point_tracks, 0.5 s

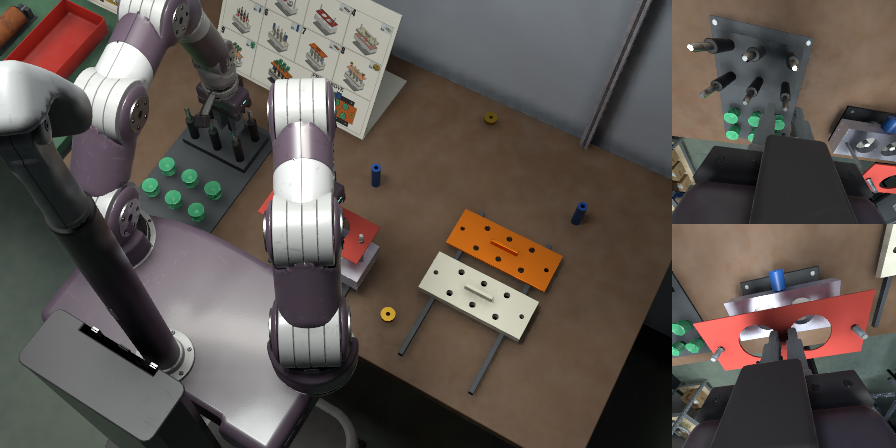R -33 -14 1590, 3 46 89, 86 44 -26, 13. L -215 -203 1717, 3 46 89, 86 44 -26, 25. Base. Camera 1573, -3 -46 -89
0: (314.5, 183.7, 1.484)
1: (310.2, 211.7, 1.595)
2: (325.0, 219.4, 1.586)
10: (220.8, 88.1, 1.610)
11: (239.0, 128.2, 1.711)
12: (220.7, 119.1, 1.722)
base: (0.000, 0.000, 0.000)

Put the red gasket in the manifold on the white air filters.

0: (315.5, 193.9, 1.517)
1: (313.3, 221.6, 1.627)
2: (323.8, 227.1, 1.621)
10: (220.8, 88.1, 1.610)
11: (238.9, 128.2, 1.711)
12: (220.7, 119.1, 1.723)
